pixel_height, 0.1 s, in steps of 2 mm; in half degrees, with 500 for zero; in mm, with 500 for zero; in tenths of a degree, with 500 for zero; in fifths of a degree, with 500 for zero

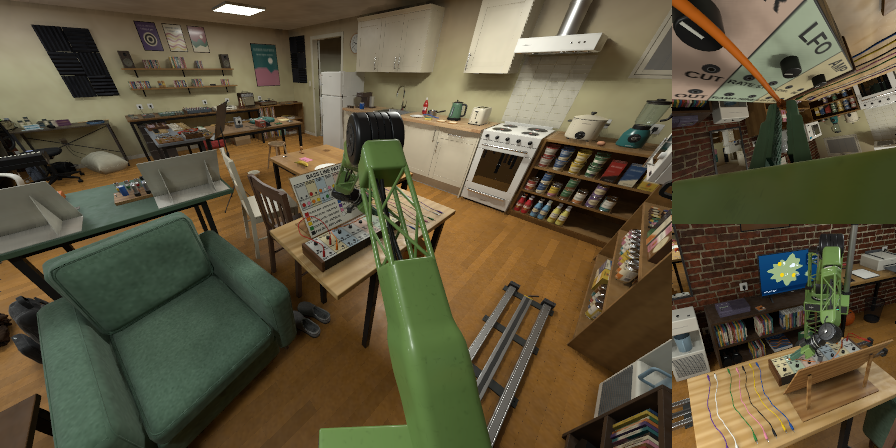R 214 605 962, 75 64 15, -15 -5 99, 9. Base. Head -2 35. Camera 1493, 0 57 82, 100 0 0

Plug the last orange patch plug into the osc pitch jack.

R376212451508512521491 B500500500 E499500
